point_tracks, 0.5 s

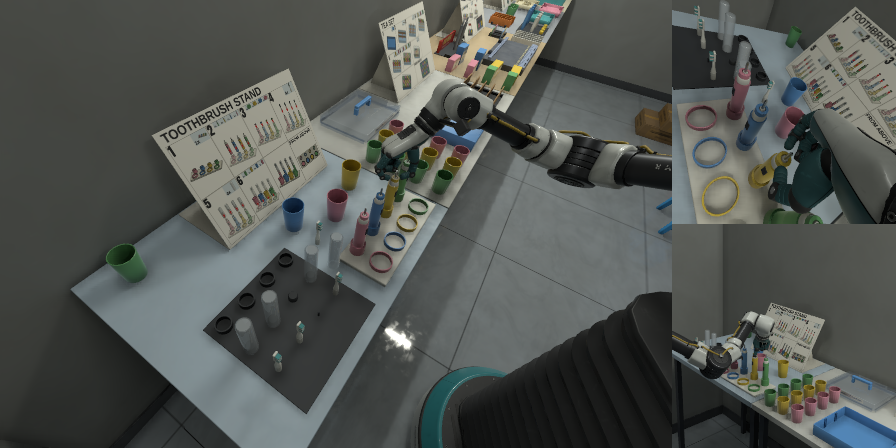R 147 -110 781, -5 77 63, -98 8 -17, 12, tips 17 28 107, 18 67 108, 6 44 73, -10 41 64, -22 40 58. Base. Camera 643, 8 -65 -76
0: (402.0, 133.8, 0.705)
1: (399.4, 179.0, 0.784)
2: (387.1, 179.8, 0.778)
3: (0.017, 0.028, 0.107)
4: (0.018, 0.067, 0.108)
5: (0.006, 0.044, 0.073)
6: (-0.010, 0.041, 0.064)
7: (-0.022, 0.040, 0.058)
base: (0.000, 0.000, 0.000)

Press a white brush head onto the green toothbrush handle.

0: (405.3, 122.1, 0.682)
1: (402.3, 169.9, 0.760)
2: (389.6, 170.6, 0.755)
5: (0.006, 0.043, 0.074)
6: (-0.010, 0.041, 0.066)
7: (-0.021, 0.039, 0.059)
